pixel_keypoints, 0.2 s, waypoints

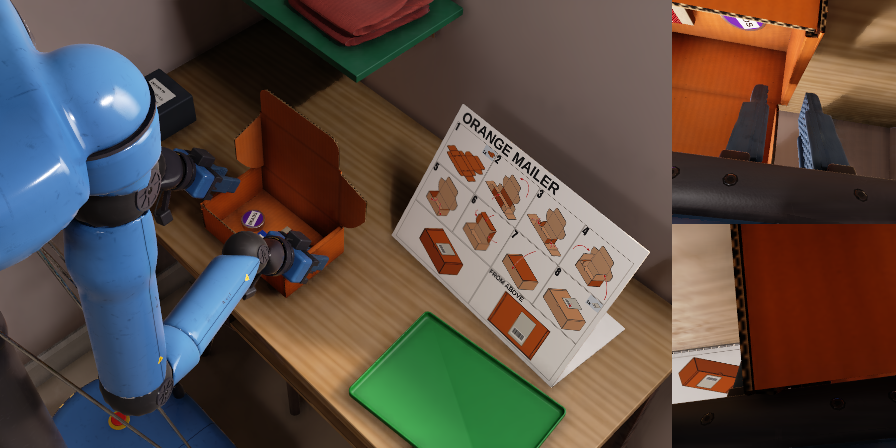R -37 65 1668, 50 7 86, -70 -56 45, 14. L -208 -84 1705, 52 6 85, -69 -56 46, 28. Base. Camera 1381, 0 -63 -78

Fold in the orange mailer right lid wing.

R444551503486560503475547502 L361425522394425521409445521 B500500500
